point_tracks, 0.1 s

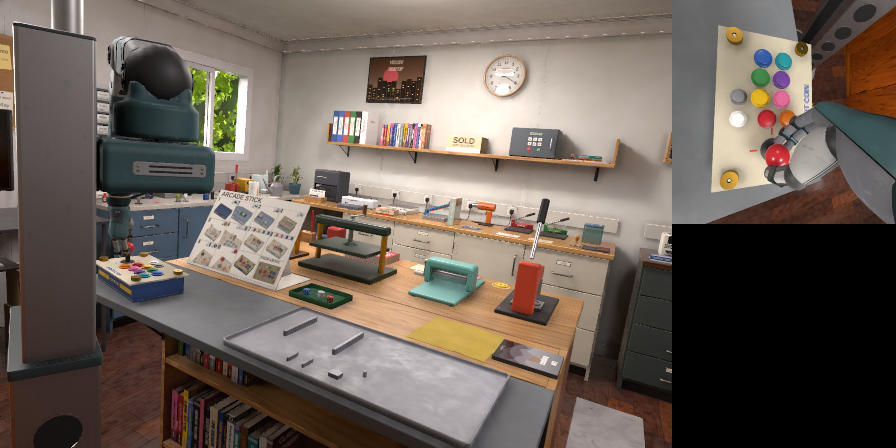R -629 70 1337, -13 68 72, 3 73 -68, 29, tips 15 23 124, 24 67 125, 7 67 125. Base. Camera 452, 9 -98 -16
0: (117.9, 218.8, 1.250)
1: (129.0, 239.9, 1.354)
2: (124.2, 252.4, 1.320)
3: (0.015, 0.023, 0.124)
4: (0.024, 0.067, 0.125)
5: (0.007, 0.067, 0.125)
base: (0.000, 0.000, 0.000)

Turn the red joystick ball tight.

0: (109.8, 218.1, 1.251)
1: (129.1, 242.1, 1.348)
2: (123.2, 250.2, 1.326)
3: (0.016, 0.036, 0.122)
4: (0.023, 0.061, 0.124)
5: (0.006, 0.061, 0.123)
